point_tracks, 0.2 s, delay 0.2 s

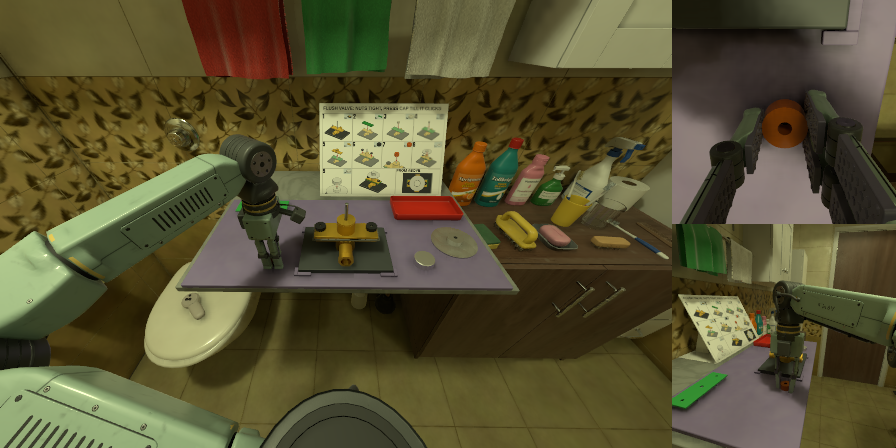R -147 77 536, 0 76 65, -1 65 -76, 28. Base. Camera 438, 0 -76 -65
0: (263.1, 216.1, 0.459)
1: (275.6, 248.0, 0.555)
2: (271.2, 263.0, 0.518)
base: (0.000, 0.000, 0.000)

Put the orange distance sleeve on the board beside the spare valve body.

0: (263.1, 216.1, 0.459)
1: (276.2, 245.9, 0.560)
2: (270.5, 265.5, 0.513)
